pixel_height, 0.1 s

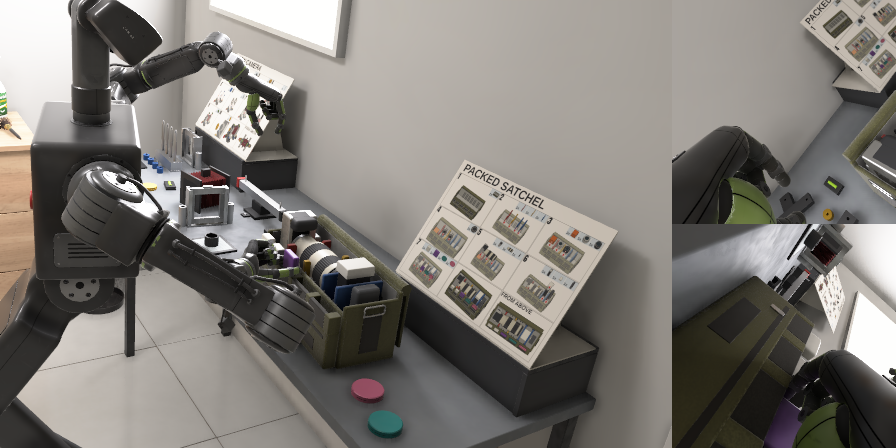R -24 682 1400, 88 4 46, -47 7 88, 37, tips 15 11 124, 15 82 126, 6 43 72, -10 41 63, -21 39 57. L -109 452 1650, 17 99 1, -97 17 -14, 14, tips 15 -26 124, 15 -68 125, 6 -43 74, -10 -40 66, -22 -39 59. Base. Camera 814, 5 38 92, 99 -12 0

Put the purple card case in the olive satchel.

R287263131500500500501t500501500i500503499m500501501r500500502l500500502 L268129362t500499500i500500500m500500500r500499499l500500500
